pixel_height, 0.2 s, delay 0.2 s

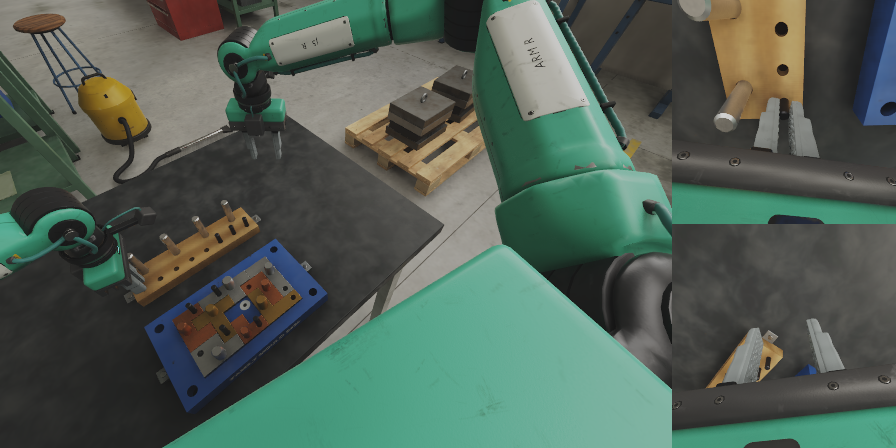R -161 423 531, -1 100 0, 100 1 1, 45. L -394 522 249, 0 100 0, 51 0 -86, 10. Base. Camera 571, 0 79 61, 100 0 0

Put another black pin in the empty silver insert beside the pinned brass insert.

R265152148 L134281056500500501490 B500500500
